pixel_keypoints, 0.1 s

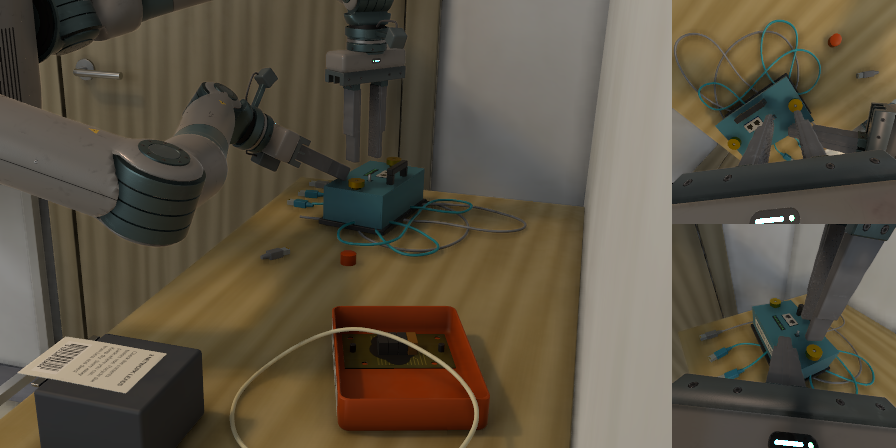R 7 -89 1370, 74 31 60, 52 30 -80, 0. L 46 -119 1338, -1 94 34, -79 20 -58, 36. Base. Camera 466, 2 -94 -34

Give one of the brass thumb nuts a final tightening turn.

R449387502500425503507430500 L523294487507407487534399487 B500500500
